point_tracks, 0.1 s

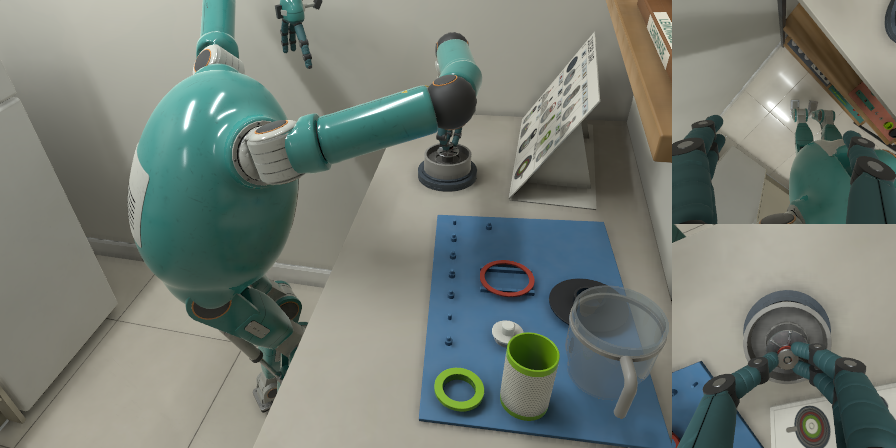R 279 -202 1332, 9 80 60, 52 -55 66, 13, tips 0 -14 146, 12 16 147, -12 17 147. L -100 -451 1424, 10 79 60, 40 52 -75, 126, tips 0 75 145, 12 -74 147, -12 -74 147. Base. Camera 767, -9 -79 -60
0: (448.9, 96.4, 1.261)
1: (444.6, 144.6, 1.322)
2: (449.6, 138.8, 1.343)
3: (0.000, -0.014, 0.146)
4: (0.012, 0.016, 0.147)
5: (-0.012, 0.017, 0.147)
10: (290.8, 6.6, 1.352)
11: (307.2, 61.5, 1.369)
12: (288.2, 45.9, 1.479)
13: (0.000, 0.075, 0.145)
14: (0.012, -0.074, 0.147)
15: (-0.012, -0.074, 0.147)
base: (0.000, 0.000, 0.000)

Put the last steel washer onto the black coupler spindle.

0: (449.1, 97.3, 1.262)
1: (445.6, 144.4, 1.327)
2: (448.7, 140.7, 1.340)
3: (0.000, -0.002, 0.141)
4: (0.012, 0.005, 0.143)
5: (-0.012, 0.008, 0.144)
10: (290.9, 6.6, 1.352)
11: (307.3, 61.5, 1.369)
12: (288.2, 45.9, 1.479)
